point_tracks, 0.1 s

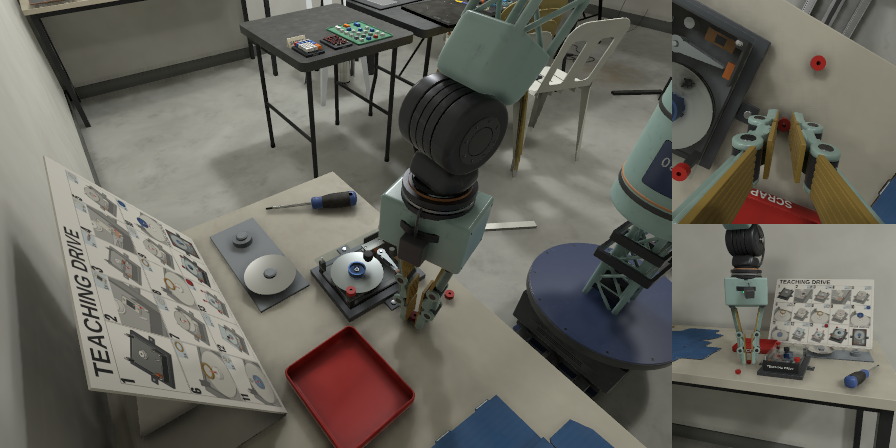R 132 141 656, 3 74 68, 80 39 -46, 14. Base. Camera 1360, -3 -73 -68
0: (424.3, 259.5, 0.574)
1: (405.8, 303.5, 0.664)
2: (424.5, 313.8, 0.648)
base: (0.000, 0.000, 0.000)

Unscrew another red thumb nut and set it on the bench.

0: (424.1, 259.8, 0.574)
1: (402.5, 301.9, 0.666)
2: (427.9, 315.9, 0.645)
